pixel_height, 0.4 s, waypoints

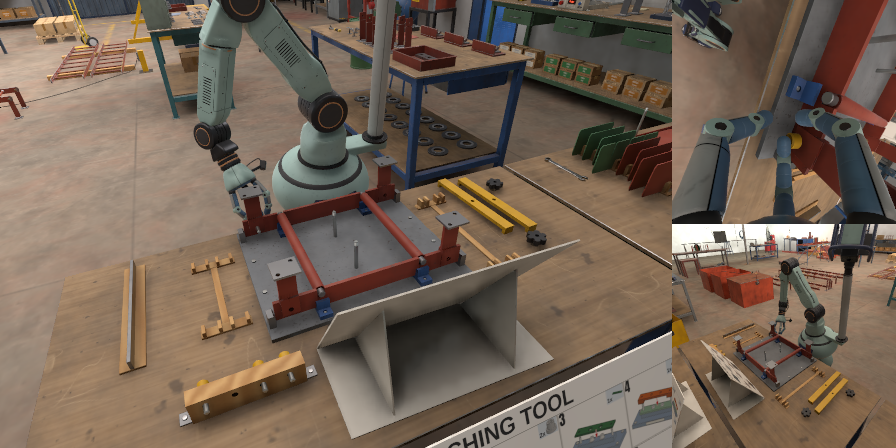R -242 623 929, 43 83 -34, 19 -46 -87, 31, tips 0 -23 146, 21 12 146, -20 11 146. Base. Camera 676, -2 58 81, 100 4 0

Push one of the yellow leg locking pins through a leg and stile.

R258213055500500500501t500500500i499500500m500500500
